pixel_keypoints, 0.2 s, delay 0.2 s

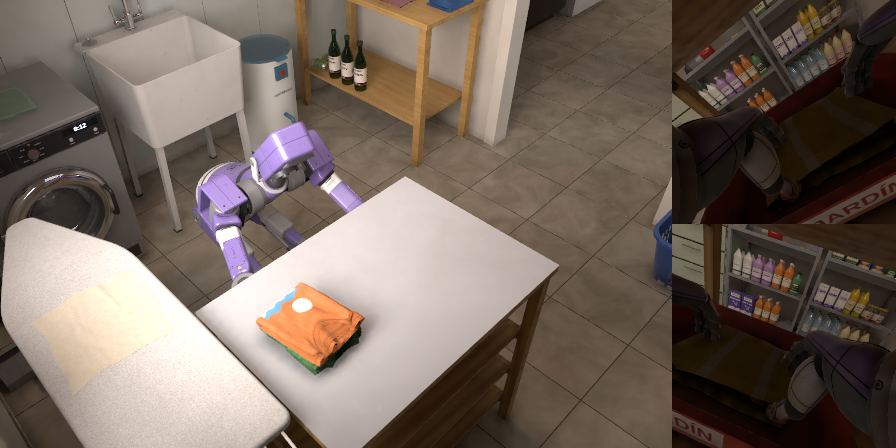R 172 357 1906, 39 64 66, 66 31 -69, 62, tips 15 9 124, 21 85 126, 4 85 125, -13 86 122. L 281 284 1983, 15 84 52, -66 -31 69, 62, tips 15 -8 124, 21 -85 125, 4 -85 125, -13 -86 122. Base. Camera 2102, -3 -74 -67

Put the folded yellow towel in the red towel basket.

R539631496545657494566672487t500500500i500500500m500500500r500499500 L580578496577618494598630487t500500500i500500500m500500500r500500500 B500500500
